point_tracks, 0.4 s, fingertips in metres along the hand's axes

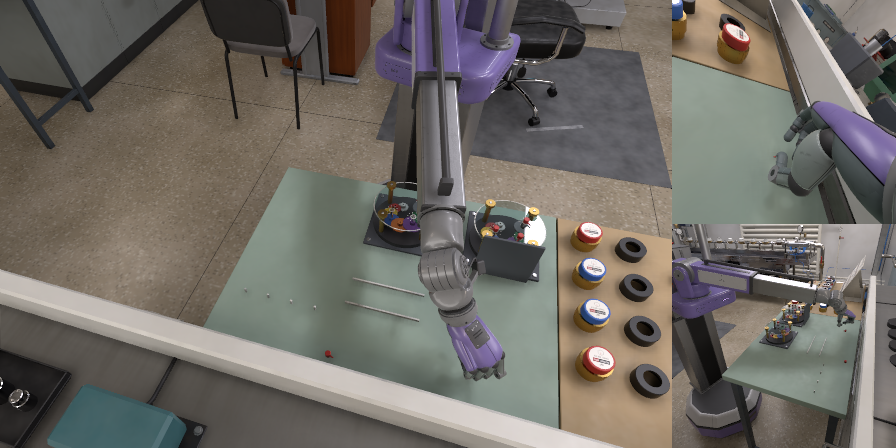R 265 263 830, 4 63 78, 59 61 -52, 5, tips 17 31 104, 18 64 105, 6 36 86, -9 32 78, -18 32 70. Base. Camera 852, -4 -63 -77
0: (488.7, 334.1, 0.737)
1: (469.1, 356.0, 0.837)
2: (478.9, 366.0, 0.824)
3 thumb: (0.017, 0.031, 0.104)
4 index: (0.018, 0.064, 0.105)
5 middle: (0.006, 0.036, 0.086)
6 ring: (-0.009, 0.032, 0.078)
7 little: (-0.018, 0.032, 0.070)
base: (0.000, 0.000, 0.000)

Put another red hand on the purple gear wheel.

0: (481.5, 345.8, 0.741)
1: (462.7, 367.0, 0.840)
2: (472.6, 376.9, 0.827)
5 middle: (0.006, 0.036, 0.087)
7 little: (-0.018, 0.032, 0.071)
